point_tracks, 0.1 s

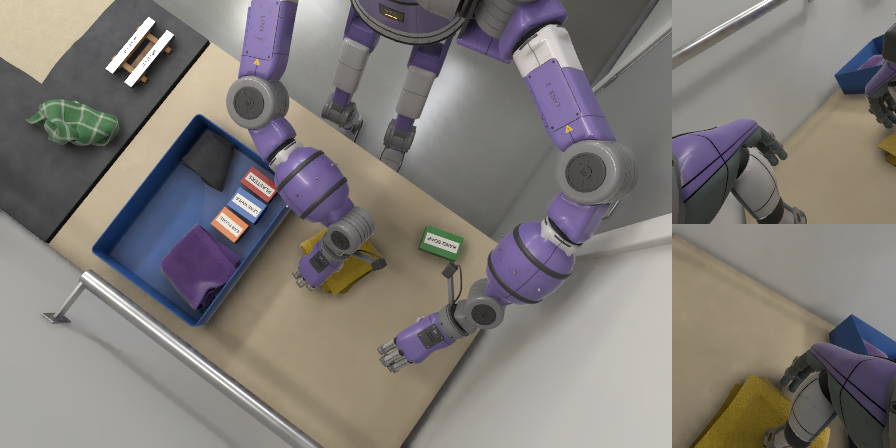R -22 101 1263, 10 6 99, -77 64 4, 58, tips 15 11 125, 21 83 126, 4 83 125, -13 84 122. L 128 233 1153, -21 28 93, 80 -50 33, 66, tips 15 -6 124, 21 -87 125, 4 -87 125, -13 -87 122. Base. Camera 1302, 0 -15 -99
0: (317.7, 270.4, 1.144)
1: (338.6, 258.0, 1.262)
2: (311.4, 280.5, 1.265)
3: (0.015, 0.011, 0.125)
4: (0.021, 0.083, 0.126)
5: (0.004, 0.083, 0.125)
6: (-0.013, 0.084, 0.122)
10: (420.1, 333.5, 1.041)
11: (415.3, 327.9, 1.167)
12: (382.4, 352.2, 1.139)
13: (0.015, -0.006, 0.124)
14: (0.021, -0.087, 0.125)
15: (0.004, -0.087, 0.125)
16: (-0.013, -0.087, 0.122)
base: (0.000, 0.000, 0.000)

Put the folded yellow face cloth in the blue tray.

0: (317.8, 270.6, 1.152)
1: (338.6, 258.3, 1.269)
2: (311.5, 280.7, 1.273)
3: (0.015, 0.010, 0.125)
6: (-0.013, 0.083, 0.122)
10: (420.1, 333.5, 1.041)
11: (415.4, 327.7, 1.168)
12: (382.3, 352.2, 1.139)
14: (0.021, -0.088, 0.125)
16: (-0.013, -0.088, 0.122)
